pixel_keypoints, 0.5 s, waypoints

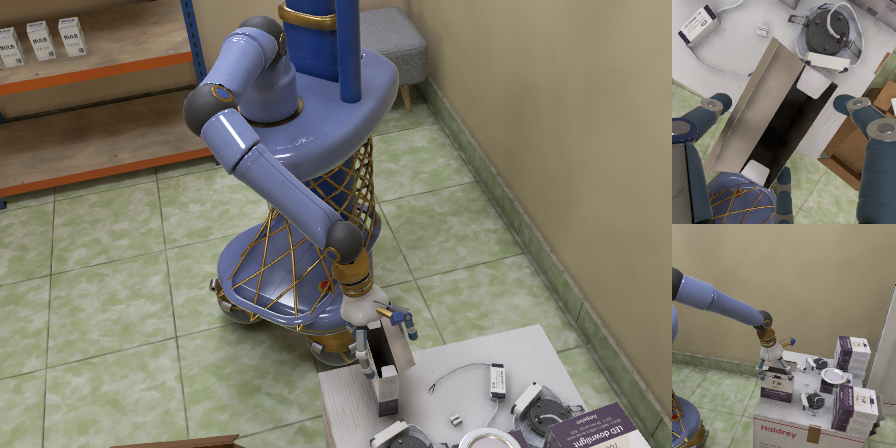R 82 234 1287, 28 81 52, -94 34 -1, 116, tips 0 -68 147, 56 32 147, -57 33 147. Camera 1724, -5 -71 -70

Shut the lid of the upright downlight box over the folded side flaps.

R512617494565657492512699501t500512500i492496500m508496500
